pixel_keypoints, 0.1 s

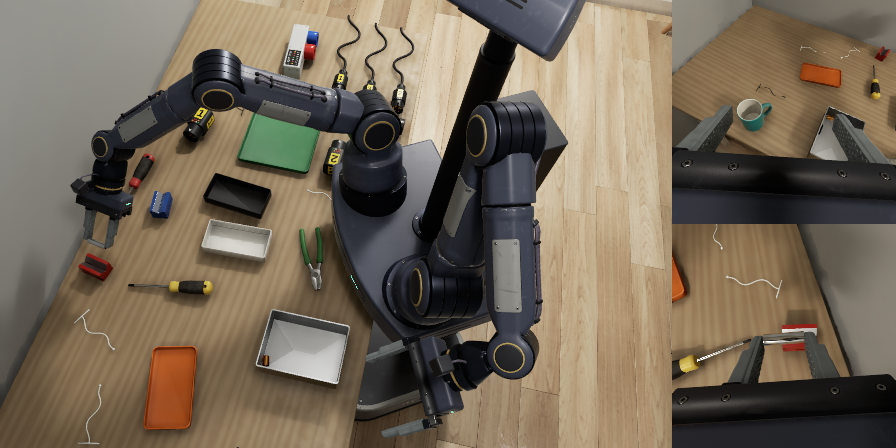R -541 31 1290, -29 90 34, -93 -35 13, 44. L 75 275 914, -82 40 41, -19 -86 47, 110. Base. Camera 1290, 4 -48 -88

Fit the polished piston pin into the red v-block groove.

R265457516267533517248520517 L611719500 B500500500
